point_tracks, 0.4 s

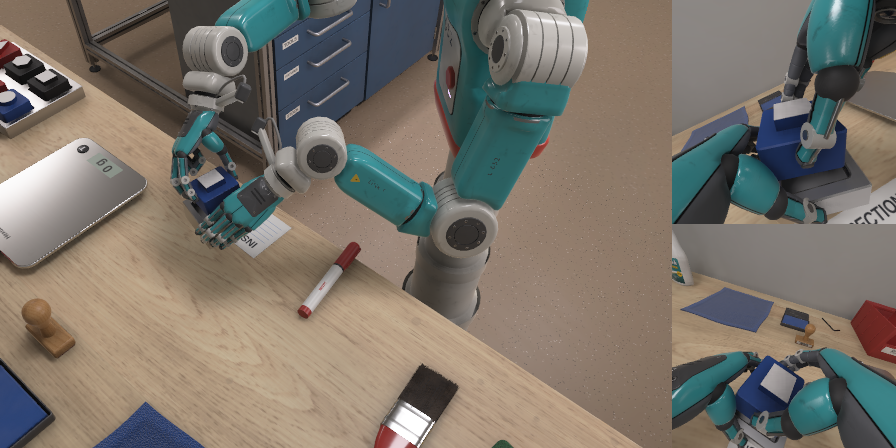R -153 -49 768, 38 86 34, -81 49 -34, 45, tips 9 4 82, 15 59 83, 4 59 82, -6 28 37, -15 27 33. L -143 -9 792, -50 33 80, 61 -52 59, 63, tips 9 8 81, 14 -70 82, 2 -70 83, -10 -64 80, -19 -63 70. Camera 690, 3 -66 -75
0: (166.5, 93.3, 0.728)
1: (234.5, 171.4, 0.779)
2: (188.6, 195.8, 0.757)
3: (0.009, 0.004, 0.082)
4: (0.015, 0.059, 0.083)
5: (0.004, 0.059, 0.082)
6: (-0.006, 0.028, 0.037)
7: (-0.015, 0.027, 0.033)
10: (261.1, 180.0, 0.696)
11: (246.1, 199.8, 0.817)
12: (199.3, 233.4, 0.768)
13: (0.009, 0.008, 0.081)
14: (0.014, -0.070, 0.082)
15: (0.002, -0.070, 0.083)
16: (-0.010, -0.064, 0.080)
17: (-0.019, -0.063, 0.070)

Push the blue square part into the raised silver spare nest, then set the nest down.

0: (168.9, 97.8, 0.727)
1: (230.5, 178.3, 0.779)
2: (195.0, 197.0, 0.763)
3: (0.013, 0.021, 0.080)
4: (0.015, 0.049, 0.083)
5: (0.005, 0.049, 0.081)
7: (-0.014, 0.027, 0.033)
10: (260.5, 179.3, 0.695)
11: (242.8, 201.3, 0.813)
12: (202.1, 230.6, 0.770)
13: (0.009, -0.024, 0.080)
14: (0.011, -0.046, 0.084)
15: (0.002, -0.052, 0.083)
16: (-0.005, -0.059, 0.081)
17: (-0.019, -0.063, 0.071)
